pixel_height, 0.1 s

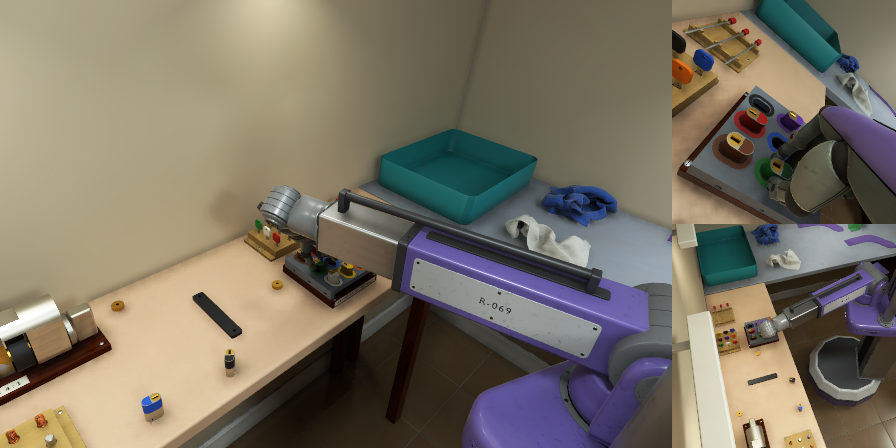R 10 621 803, 2 100 3, 75 -3 67, 12, tips 14 34 122, 24 61 123, 6 61 123, -8 28 65, -17 31 56. Base. Camera 684, 4 54 84, 100 -8 0

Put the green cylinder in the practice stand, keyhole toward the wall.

R317263062500500500501t500499500i500501500m500501500r500500499l500500501 B500500500
